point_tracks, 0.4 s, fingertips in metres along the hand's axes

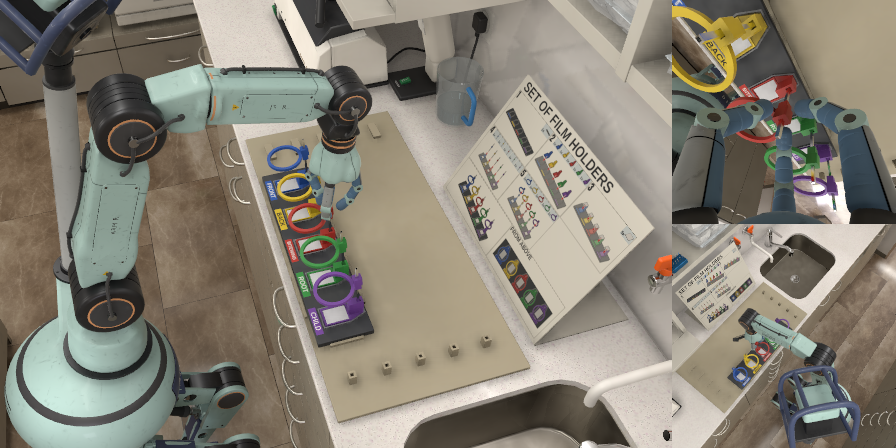R -11 -36 1340, -10 70 71, 74 53 -41, 27, tips 0 -21 146, 18 10 147, -19 11 146. Base. Camera 1086, -1 -68 -74
0: (335.4, 155.5, 1.255)
1: (320.0, 197.8, 1.350)
2: (338.2, 210.6, 1.330)
3 thumb: (0.000, -0.021, 0.146)
4 index: (0.018, 0.010, 0.147)
5 middle: (-0.019, 0.011, 0.146)
base: (0.000, 0.000, 0.000)

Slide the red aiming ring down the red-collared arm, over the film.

0: (334.9, 141.3, 1.230)
1: (319.2, 185.5, 1.325)
2: (337.6, 198.2, 1.306)
5 middle: (-0.018, 0.011, 0.146)
